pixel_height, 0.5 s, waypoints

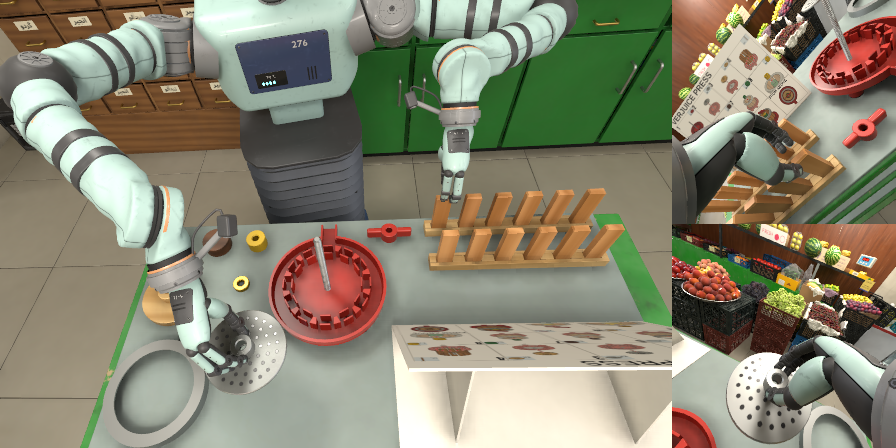R -172 499 179, 42 91 -3, -7 0 -100, 23, tips 13 21 104, 20 56 105, 6 56 105. L 155 544 472, 0 100 0, 1 0 100, 25, tips 12 -21 105, 20 -58 105, 5 -58 105. Base. Camera 686, -7 80 60, 100 8 0

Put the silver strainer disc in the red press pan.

R286250252500473499485t501516496i499493498m500493497 L446187142500500500501t500501500i500500500m500500500 B500500500
